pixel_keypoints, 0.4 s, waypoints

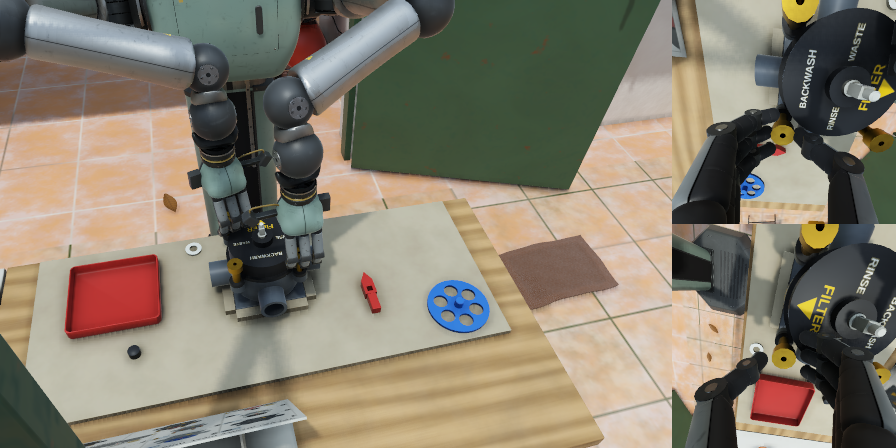R -211 -16 1061, -5 68 73, 53 64 -56, 37, tips 0 -28 145, 23 26 147, 0 27 147, -23 26 147. L -67 49 1008, -4 67 74, -28 -72 64, 21, tips 0 19 145, 23 -14 146, 0 -20 146, -23 -16 146. Base. Camera 930, 4 -68 -73

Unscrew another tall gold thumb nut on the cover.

R384417500385474499396498502t500505500i500495500m500495500r500495500 L463471500461532495465548504t500498499i500500500m500502499r500500500 B499500500
